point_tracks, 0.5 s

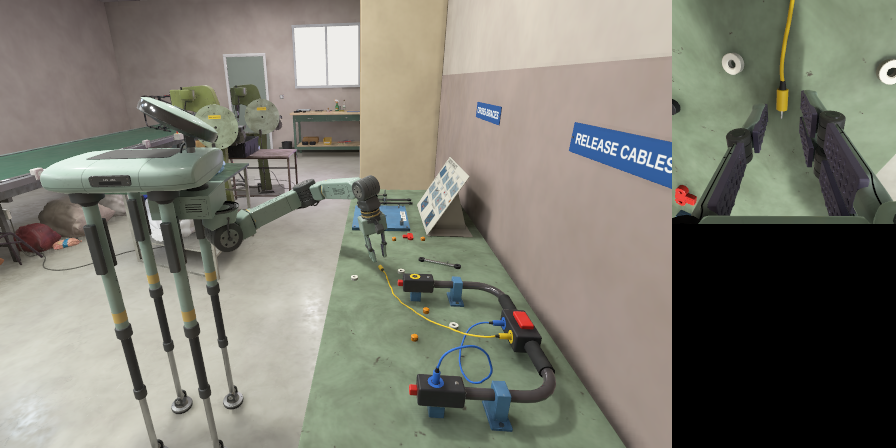R 147 103 1290, 21 89 40, -95 28 -14, 30. Base. Camera 633, -2 -93 -36
0: (371.4, 221.8, 1.241)
1: (383.8, 250.4, 1.293)
2: (370.5, 254.6, 1.286)
base: (0.000, 0.000, 0.000)

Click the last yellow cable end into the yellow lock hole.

0: (381.8, 232.4, 1.258)
1: (387.9, 263.0, 1.306)
2: (374.3, 264.6, 1.297)
